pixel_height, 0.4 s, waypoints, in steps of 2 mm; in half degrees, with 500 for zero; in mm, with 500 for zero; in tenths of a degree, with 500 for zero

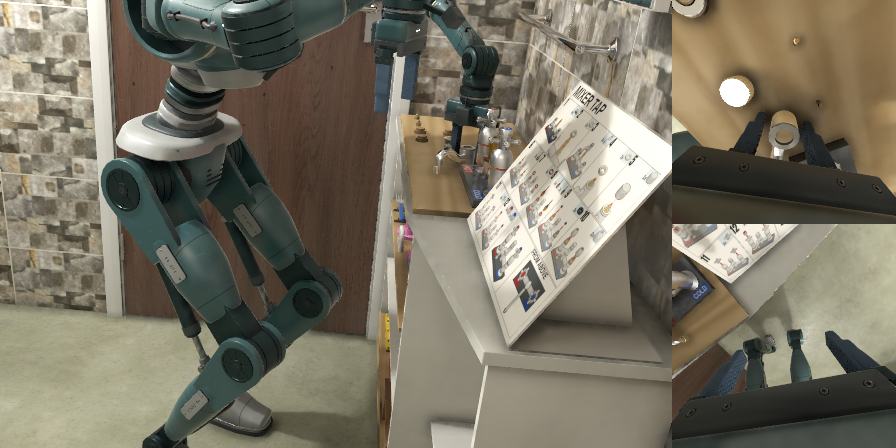R 110 235 1094, 0 100 0, -42 0 -91, 110. L 319 437 1483, 0 100 -1, 75 -1 -67, 50. Base. Camera 1204, 3 38 92, 100 -7 0

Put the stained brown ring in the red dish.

L475105442500494500496 B500500500
